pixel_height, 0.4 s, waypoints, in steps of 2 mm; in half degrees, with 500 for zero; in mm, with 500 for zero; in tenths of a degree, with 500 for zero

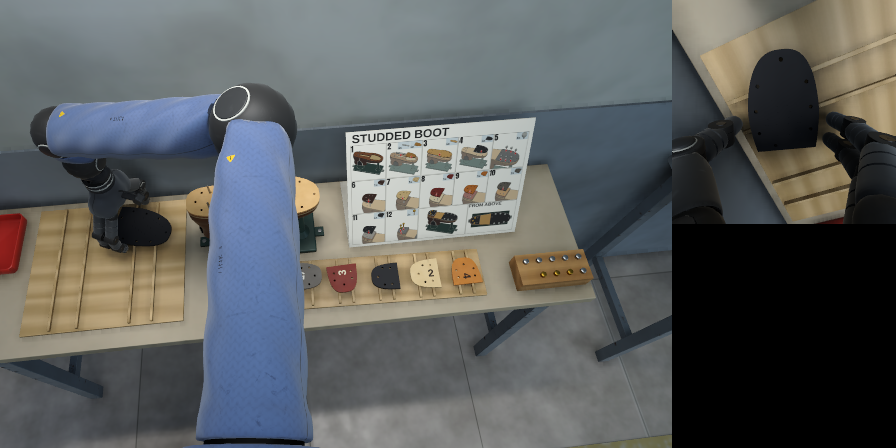R -476 1077 557, 0 100 0, -32 0 -95, 110, tips 0 -67 177, 15 65 178, -15 65 178. Base. Camera 1898, 2 89 46, 100 -2 0

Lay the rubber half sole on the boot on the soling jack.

R131223403500499500501t500500500i500500500m500500500 B500500500
